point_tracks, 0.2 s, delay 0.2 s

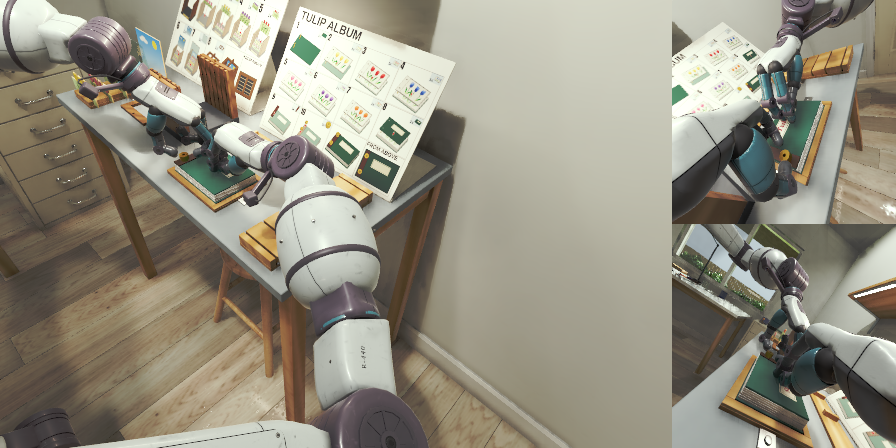R -238 -120 875, -47 29 84, -56 -83 -2, 0, tips 23 62 150, 35 69 156, 9 67 156. L -325 -150 904, -5 72 69, -100 -1 -6, 17, tips 25 -31 134, 26 -83 136, 9 -55 90. Base. Camera 578, 6 -72 -69
0: (237.9, 140.4, 0.775)
1: (225.2, 170.2, 0.875)
2: (219.9, 162.3, 0.875)
3: (0.023, 0.062, 0.150)
4: (0.035, 0.069, 0.156)
5: (0.009, 0.067, 0.156)
10: (174.1, 104.0, 0.821)
11: (177.5, 154.3, 0.903)
12: (194.9, 154.6, 0.905)
13: (0.025, -0.031, 0.134)
14: (0.026, -0.083, 0.136)
15: (0.009, -0.055, 0.090)
base: (0.000, 0.000, 0.000)

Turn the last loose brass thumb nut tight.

0: (237.5, 138.2, 0.774)
1: (224.9, 168.7, 0.874)
2: (219.6, 160.9, 0.874)
3: (0.021, 0.058, 0.152)
4: (0.033, 0.061, 0.153)
5: (0.009, 0.062, 0.153)
10: (173.3, 99.1, 0.815)
11: (176.5, 150.2, 0.896)
12: (194.7, 150.6, 0.899)
13: (0.024, -0.030, 0.134)
14: (0.025, -0.087, 0.136)
15: (0.009, -0.054, 0.092)
